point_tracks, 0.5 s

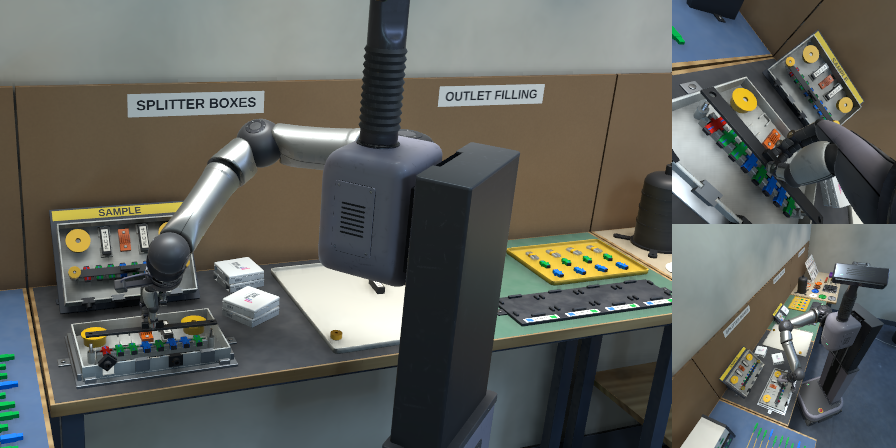R -342 180 1653, -6 93 36, -38 -35 86, 3, tips 13 30 104, 20 46 105, 6 45 105, -8 36 47. Base. Camera 857, 6 -93 -36
0: (149.8, 260.8, 1.610)
1: (152.0, 322.9, 1.643)
2: (149.5, 317.3, 1.663)
3: (0.013, 0.030, 0.104)
4: (0.020, 0.046, 0.105)
5: (0.006, 0.045, 0.105)
6: (-0.008, 0.036, 0.047)
base: (0.000, 0.000, 0.000)

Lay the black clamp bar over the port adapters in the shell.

0: (151.0, 262.0, 1.612)
1: (152.8, 323.7, 1.646)
2: (150.6, 318.9, 1.663)
3: (0.014, 0.042, 0.099)
4: (0.019, 0.040, 0.103)
5: (0.005, 0.039, 0.102)
6: (-0.008, 0.035, 0.047)
